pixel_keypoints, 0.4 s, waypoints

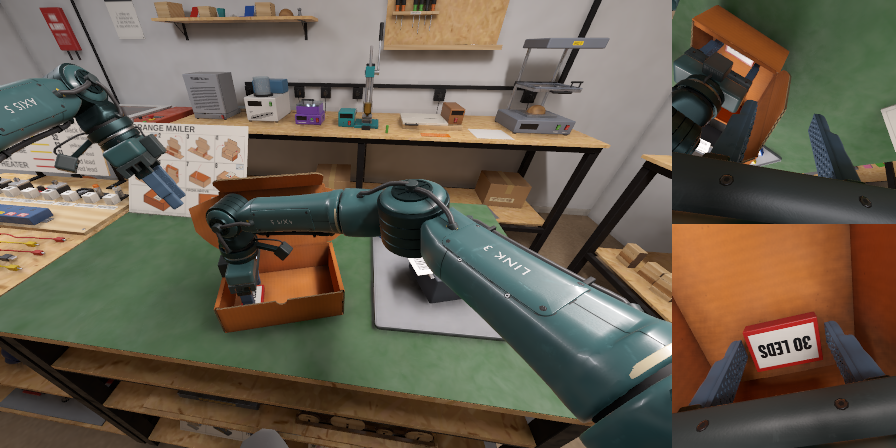R -181 156 554, 0 82 58, 17 57 -81, 74. L -321 -53 504, 41 73 54, -42 -37 83, 50. Base. Camera 471, 0 -82 -58

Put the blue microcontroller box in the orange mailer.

R404491398419541418412591405 L289378499 B500500500
